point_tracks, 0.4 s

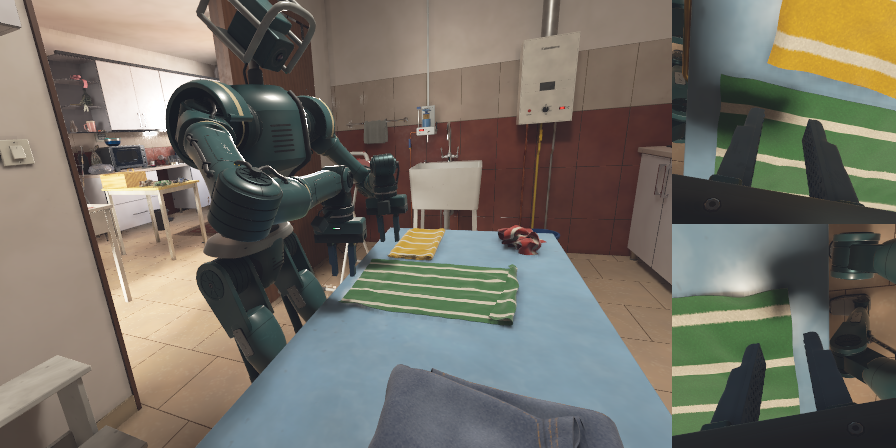R 18 107 770, 9 97 24, -96 2 28, 31. L 157 39 973, 12 97 20, 92 -4 -39, 31. Base. Camera 1172, -8 -96 -25
0: (338.4, 218.9, 0.741)
1: (353.6, 269.4, 0.763)
2: (332.4, 269.0, 0.777)
10: (384.9, 195.7, 0.949)
11: (397.5, 236.1, 0.963)
12: (380.3, 236.4, 0.983)
base: (0.000, 0.000, 0.000)

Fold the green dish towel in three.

0: (336.4, 228.9, 0.733)
1: (352.0, 280.0, 0.753)
2: (331.4, 278.3, 0.773)
10: (370.0, 205.1, 0.950)
11: (381.4, 245.4, 0.968)
12: (364.7, 244.7, 0.989)
